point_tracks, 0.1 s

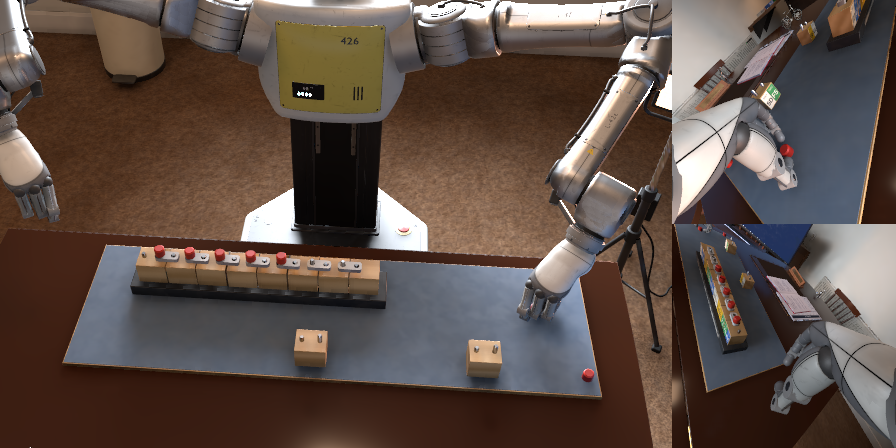R -491 -24 1309, 0 69 72, 59 59 -56, 16, tips 16 28 123, 17 74 124, 6 47 80, -11 43 71. L 356 152 1375, -4 71 70, 69 -48 53, 15, tips 16 -28 122, 18 -73 123, 7 -47 80, -11 -43 71. Base. Camera 1116, 1 -69 -72
0: (24.9, 155.8, 1.222)
1: (41.2, 203.0, 1.319)
2: (49.3, 215.3, 1.299)
3: (0.016, 0.028, 0.123)
4: (0.017, 0.074, 0.124)
5: (0.006, 0.047, 0.080)
6: (-0.011, 0.043, 0.071)
10: (550.8, 263.1, 1.291)
11: (540.2, 303.3, 1.384)
12: (529.2, 314.0, 1.366)
13: (0.016, -0.028, 0.122)
14: (0.018, -0.073, 0.123)
15: (0.007, -0.047, 0.080)
16: (-0.011, -0.043, 0.071)
base: (0.000, 0.000, 0.000)

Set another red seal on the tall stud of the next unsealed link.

0: (25.0, 155.4, 1.222)
1: (41.3, 202.7, 1.319)
2: (49.4, 215.0, 1.299)
3: (0.016, 0.028, 0.122)
4: (0.017, 0.073, 0.123)
6: (-0.010, 0.043, 0.071)
10: (549.9, 264.7, 1.296)
11: (539.5, 304.6, 1.390)
12: (528.5, 315.4, 1.371)
